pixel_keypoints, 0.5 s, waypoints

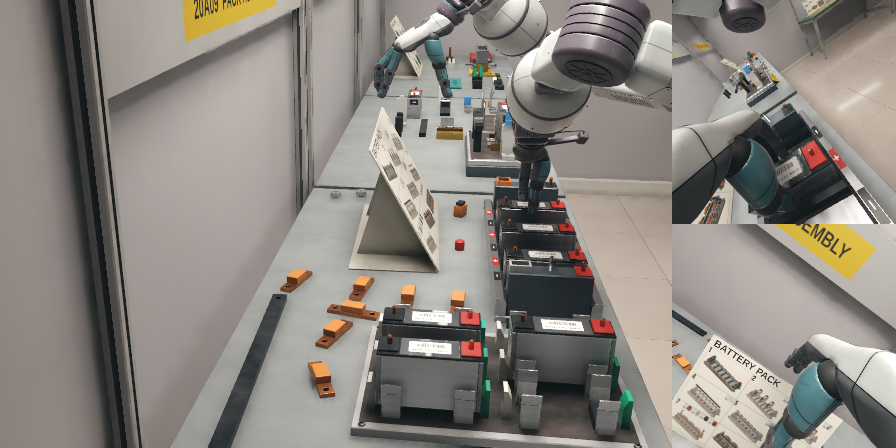R 173 -295 1713, 0 94 35, -100 -3 8, 119, tips 21 -14 152, 30 130 154, 6 130 155. L 442 -49 1755, 1 93 36, -15 36 -92, 49, tips 21 -21 154, 29 -91 155, 6 -91 155. Base. Camera 660, 0 -94 -35

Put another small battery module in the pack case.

R579217500t500500500i500500500 L699377495695463492693446498t500504500i500494500m500494500
